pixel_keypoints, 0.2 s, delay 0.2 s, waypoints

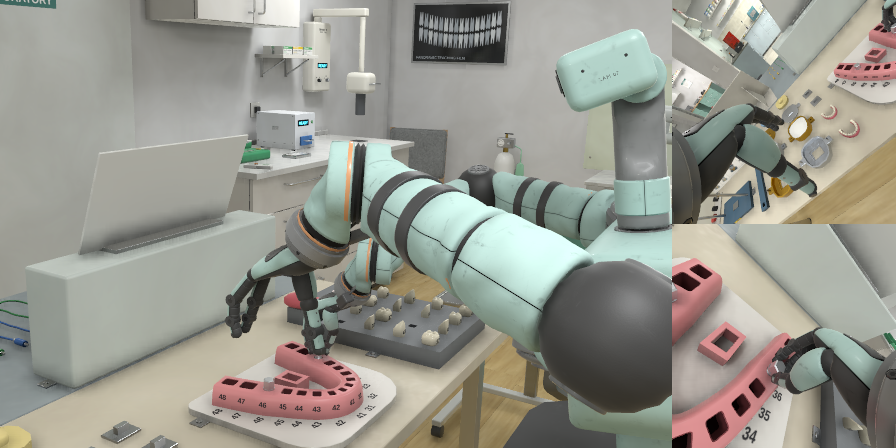R -27 218 1239, -4 98 19, -78 -15 61, 3, tips 10 31 103, 21 52 106, 4 42 101. L -60 118 752, -3 97 23, 86 14 -50, 81, tips 13 10 103, 18 -89 104, 3 -90 105. Base. Camera 556, 2 -97 -23

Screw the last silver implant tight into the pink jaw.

R484585497485688494478680502t499500499i501503500m500504500 L441502499481681499404651499 B500500500
